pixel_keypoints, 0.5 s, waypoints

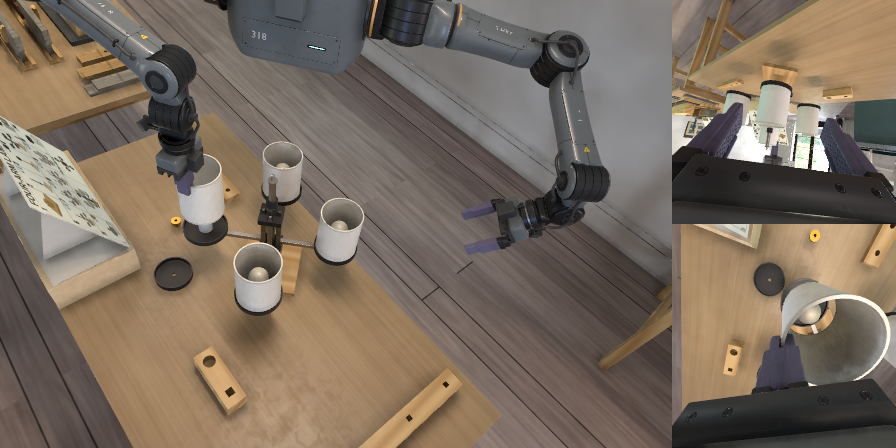R -330 -81 1046, -13 62 77, 35 -70 62, 3. L 313 17 1117, -85 27 45, -9 77 -63, 94. Base. Camera 1145, 12 -62 -77

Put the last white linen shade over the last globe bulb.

R346410541350470539354463535 L683488500633540498629480502
